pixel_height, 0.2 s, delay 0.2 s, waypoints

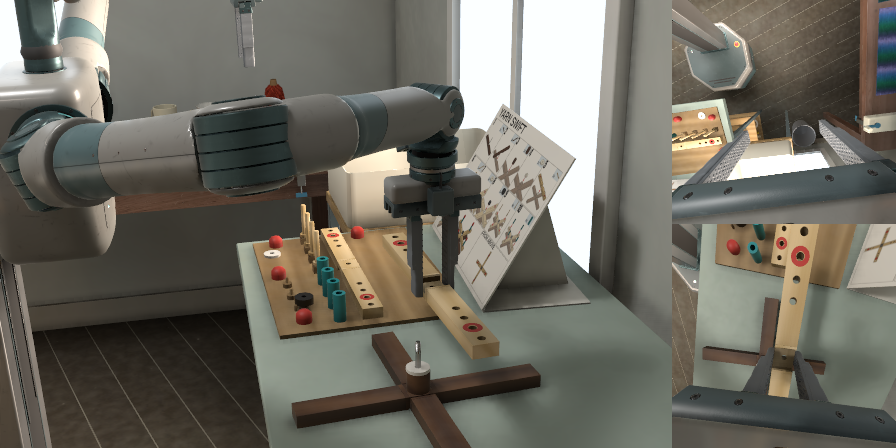R 119 529 1169, 0 100 0, 97 0 23, 36. L -220 328 2029, 0 100 0, -19 0 98, 128. Base. Camera 673, -1 34 94, 100 4 0

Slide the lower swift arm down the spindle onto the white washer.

R438308144500499499488 L245056345500500500500 B500500500
